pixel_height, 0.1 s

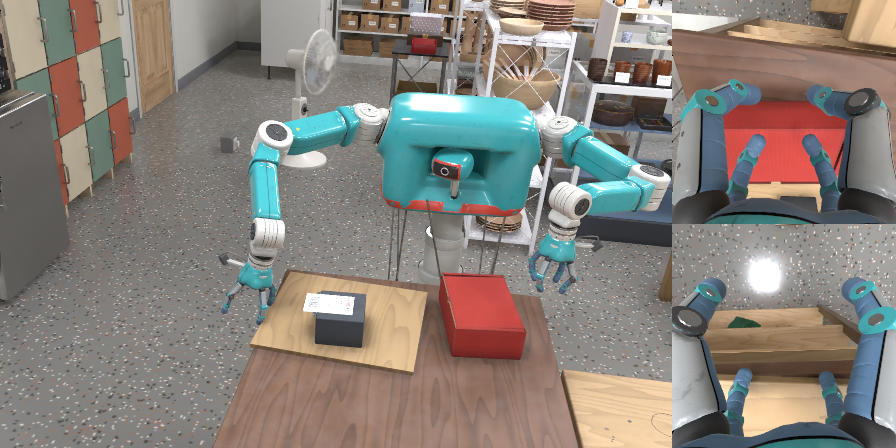R -178 913 1365, -22 97 4, 80 16 58, 113, tips 0 -66 123, 66 0 123, 0 61 125, -56 0 126. L 536 791 1322, -3 100 0, 69 3 -72, 55, tips 0 34 123, 34 0 123, 0 -34 123, -34 0 123. Base. Camera 940, 2 45 90, 100 -4 0

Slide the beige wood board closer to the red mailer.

R252305026501497498513t500499500i500500500m500513496r473500490 L548282148500500500501i500500500m500500500r500500500 B500500500
